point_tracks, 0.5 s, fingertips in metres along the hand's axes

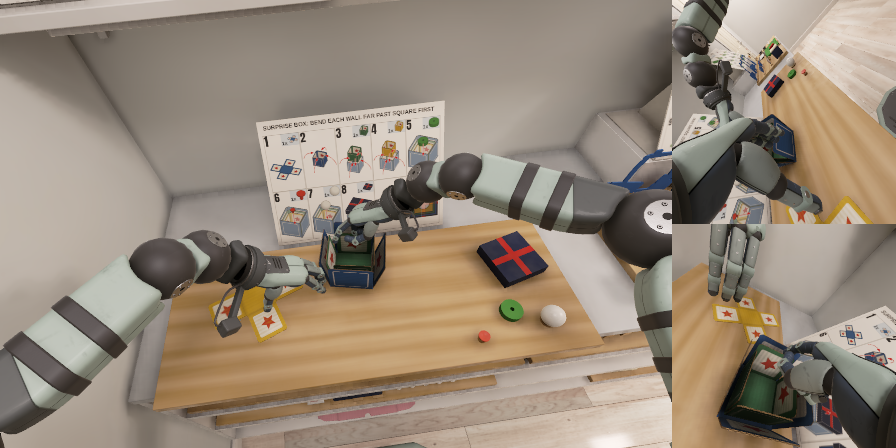R 52 43 704, -4 77 64, -91 -29 28, 0, tips 28 65 80, 24 93 102, 5 33 53, -9 31 49. L -72 128 604, 5 61 79, -93 32 -19, 81, tips 13 11 103, 18 -89 104, 3 -90 105, -10 -90 102. Base. Camera 715, -5 -61 -79
0: (366.2, 196.4, 0.627)
1: (364.7, 245.7, 0.701)
2: (355.6, 242.6, 0.707)
3 thumb: (0.028, 0.065, 0.080)
4 index: (0.024, 0.093, 0.102)
5 middle: (0.005, 0.033, 0.053)
6 ring: (-0.009, 0.031, 0.049)
10: (282.3, 260.0, 0.509)
11: (266.4, 306.5, 0.594)
12: (320.7, 285.6, 0.613)
13 thumb: (0.013, 0.011, 0.103)
14 index: (0.018, -0.089, 0.104)
15 middle: (0.003, -0.090, 0.105)
16 ring: (-0.010, -0.090, 0.102)
base: (0.000, 0.000, 0.000)

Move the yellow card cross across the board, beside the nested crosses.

0: (366.2, 196.4, 0.627)
1: (364.7, 245.6, 0.701)
2: (355.6, 242.6, 0.707)
3 thumb: (0.028, 0.065, 0.079)
5 middle: (0.005, 0.034, 0.053)
10: (277.6, 253.2, 0.538)
11: (269.7, 304.9, 0.615)
12: (308.2, 271.9, 0.652)
13 thumb: (0.013, 0.003, 0.105)
14 index: (0.018, -0.083, 0.105)
15 middle: (0.003, -0.084, 0.105)
16 ring: (-0.010, -0.083, 0.102)
